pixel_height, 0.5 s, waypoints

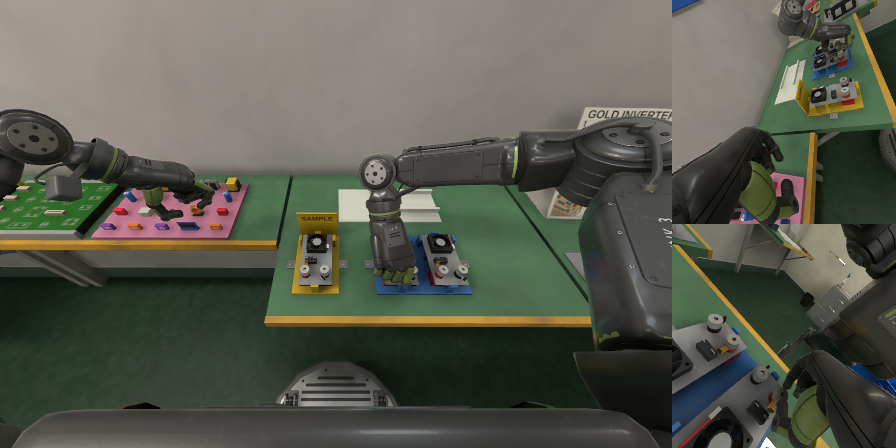R 123 447 238, 0 100 0, 27 0 -96, 6, tips 17 31 106, 18 61 108, 6 43 71, -10 40 63, -21 40 57. L -302 347 321, 0 100 0, -82 0 -57, 15, tips 17 -26 106, 17 -68 108, 6 -44 74, -10 -40 66, -21 -39 60. Base. Head 0 50. Camera 495, 0 77 64, 100 0 0

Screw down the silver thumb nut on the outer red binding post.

R390269048500622501494t501506497i501493497m500500495r500500495l501501497 L191212148500500500501t500500500i500500500m500500500r500500500l501500500 B500500500
